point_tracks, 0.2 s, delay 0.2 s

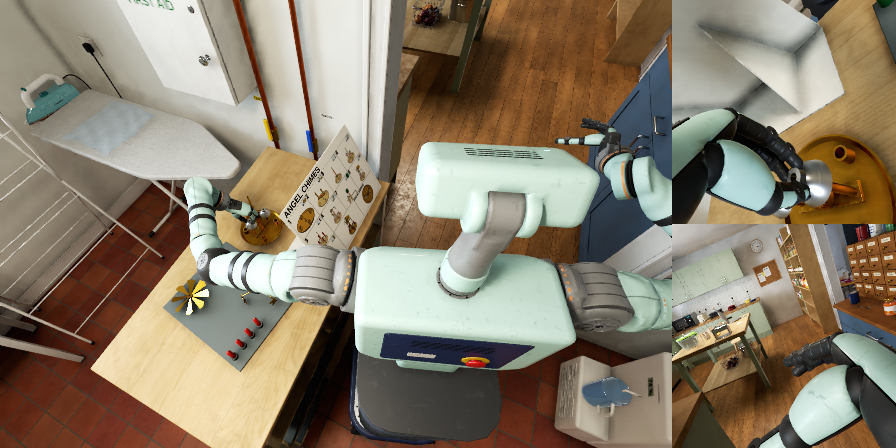R 569 -222 787, -49 -42 76, 82 -52 24, 81, tips 13 -10 103, 18 89 104, 3 90 105. L -297 -13 1116, 6 42 90, -100 4 5, 10, tips 13 -28 105, 21 -50 105, 6 -50 105. Base. Camera 1871, -6 -55 -83
0: (631.2, 142.4, 0.696)
1: (558.5, 140.1, 0.775)
2: (585.6, 121.3, 0.799)
3: (0.013, -0.010, 0.103)
4: (0.018, 0.089, 0.104)
5: (0.003, 0.090, 0.105)
10: (236.1, 202.3, 1.008)
11: (243.6, 219.4, 1.117)
12: (252.2, 219.1, 1.115)
13: (0.013, -0.028, 0.105)
14: (0.021, -0.050, 0.105)
15: (0.006, -0.050, 0.105)
base: (0.000, 0.000, 0.000)

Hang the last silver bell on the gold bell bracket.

0: (631.2, 142.5, 0.696)
1: (558.6, 140.1, 0.774)
2: (585.6, 121.3, 0.799)
10: (236.7, 204.6, 1.017)
11: (245.4, 221.3, 1.126)
12: (251.2, 221.1, 1.125)
13: (0.014, -0.033, 0.103)
14: (0.020, -0.049, 0.105)
15: (0.005, -0.047, 0.104)
